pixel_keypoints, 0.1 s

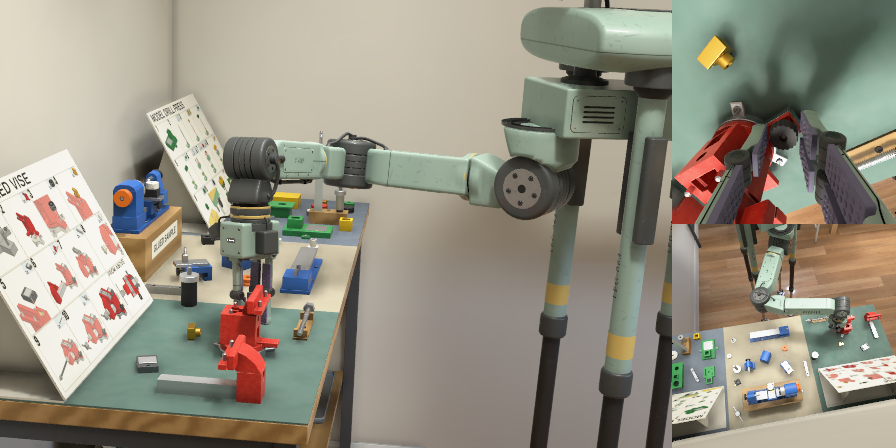R -137 142 1520, -2 99 10, 63 -7 77, 29. Base. Camera 1355, 4 -97 -24

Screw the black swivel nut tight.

R414520500409636497418628503 B500500500
